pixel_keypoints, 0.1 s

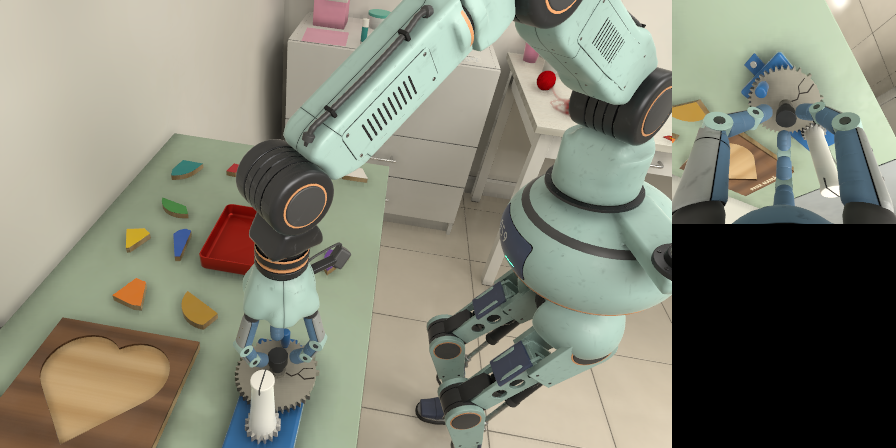R -75 160 627, -10 78 62, 16 62 -77, 32, tips 0 -24 146, 21 12 147, -21 12 147. Base. Camera 606, 9 -78 -62

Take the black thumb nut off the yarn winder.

R444585499449661498436704503t500501500i500500500m500500500
